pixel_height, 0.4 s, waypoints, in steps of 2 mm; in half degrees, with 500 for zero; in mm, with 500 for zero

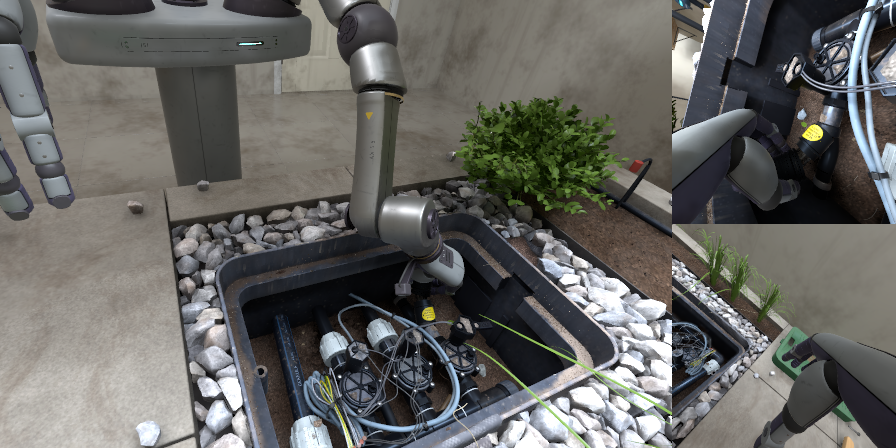R -208 151 245, 0 100 0, 50 0 -86, 106, tips 16 -12 136, 28 115 137, 6 116 138, -18 116 134. L 241 541 496, -10 89 44, -99 -13 5, 37, tips 15 -23 136, 25 -77 138, 6 -76 138, -11 -28 70. Camera 967, 7 63 77, 99 -11 0

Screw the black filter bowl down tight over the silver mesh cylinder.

R036146408 L416286207501500502485t505459485i498524493m500521491r500500500
